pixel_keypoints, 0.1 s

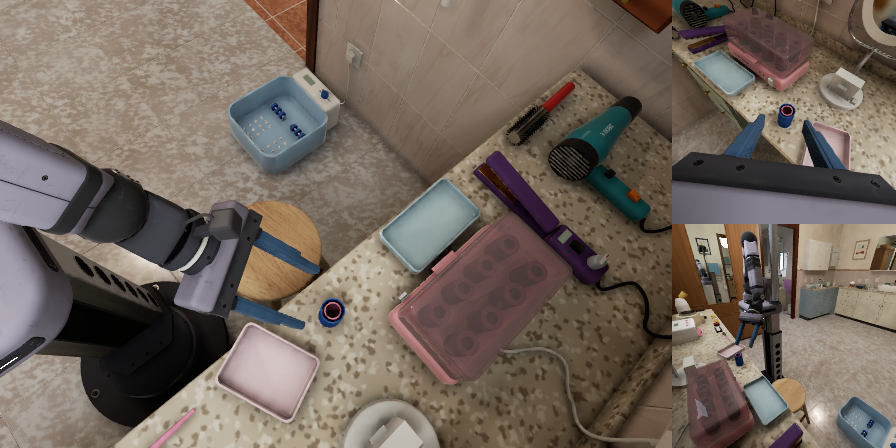R -49 101 542, 62 43 65, -24 90 -37, 70. Camera 637, 9 -36 -93

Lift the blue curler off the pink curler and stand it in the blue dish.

R399560505475564501457654499
